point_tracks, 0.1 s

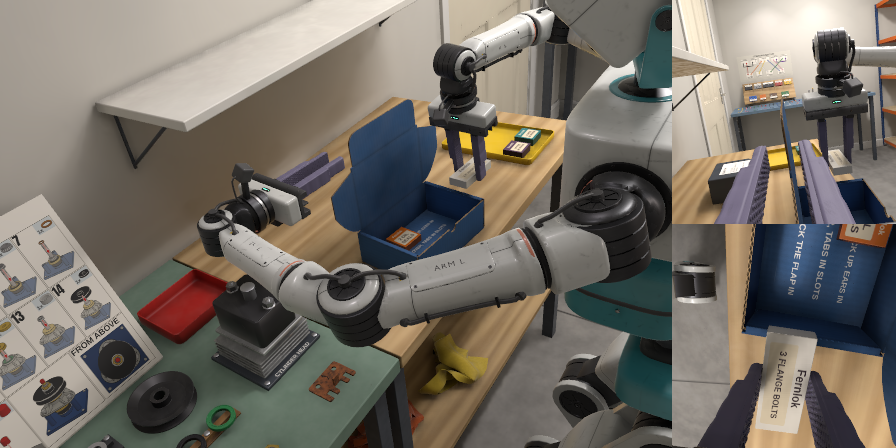R 286 -114 1247, 26 71 65, -74 -28 61, 41. L -11 -113 1077, 68 -50 54, 72 29 -63, 29. Base. Camera 761, -15 -82 -56
0: (462.1, 123.1, 1.169)
1: (481.6, 172.8, 1.228)
2: (456.5, 166.3, 1.265)
10: (281.6, 192.1, 1.012)
11: (338.6, 164.7, 1.061)
12: (319.6, 158.8, 1.092)
base: (0.000, 0.000, 0.000)

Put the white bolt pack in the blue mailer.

0: (445.5, 135.2, 1.132)
1: (465.8, 186.0, 1.191)
2: (441.8, 179.2, 1.227)
